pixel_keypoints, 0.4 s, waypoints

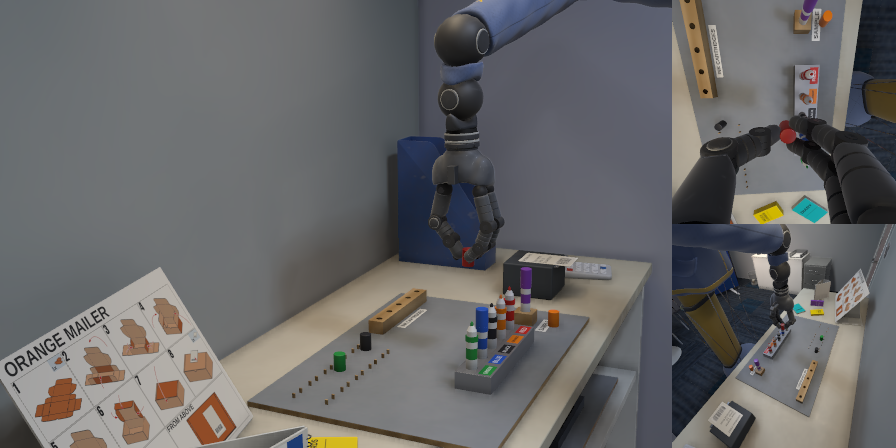R 228 43 1535, 6 98 19, 84 5 -53, 7, tips 0 -14 176, 15 16 178, -15 14 178. Base. Camera 603, -3 -97 -23

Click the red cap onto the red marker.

R662452529660548527671549531t500516493i500486494m500487494 B500500500
